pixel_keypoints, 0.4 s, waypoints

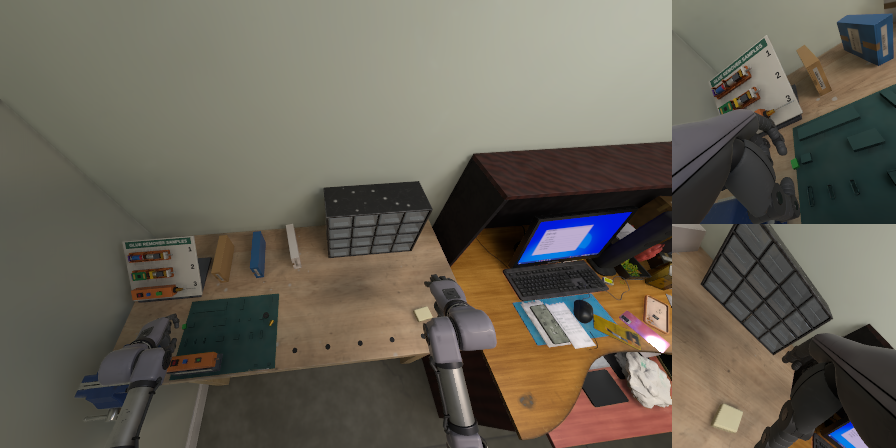R 309 240 696, 21 51 83, -7 -84 54, 96, tips 15 -12 123, 26 105 124, 5 106 125, -16 106 122, -40 102 103. L -553 379 774, 0 57 82, 39 76 -53, 16, tips 15 -24 109, 23 -68 110, 5 -43 73, -11 -40 65, -27 -38 59. Base. Camera 1804, 0 -62 -79

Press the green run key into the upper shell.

R605598500604643500592586500t500500500i500500500r500500500 L324641594345658584344644582t500500500i500500500m500500501r500500500l500500500 B500500500
